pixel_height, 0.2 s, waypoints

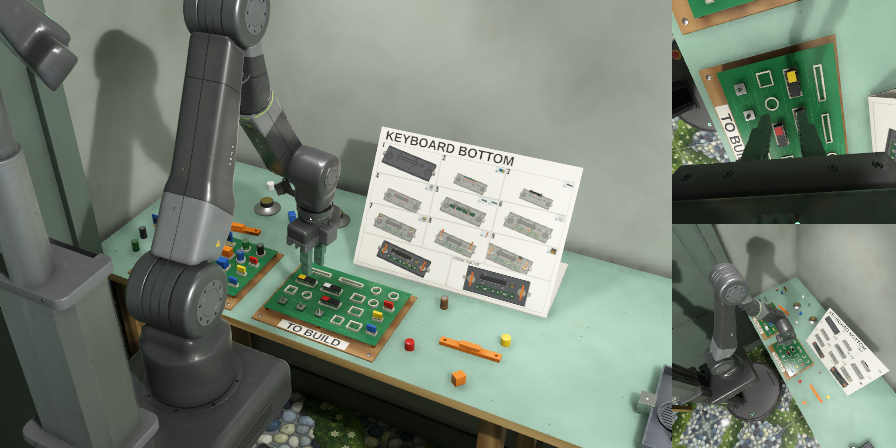R -68 951 1232, -6 100 5, 61 0 80, 29. Base. Camera 1039, -1 57 82, 100 2 0

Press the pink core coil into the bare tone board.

R292249087504508505500 B500500500
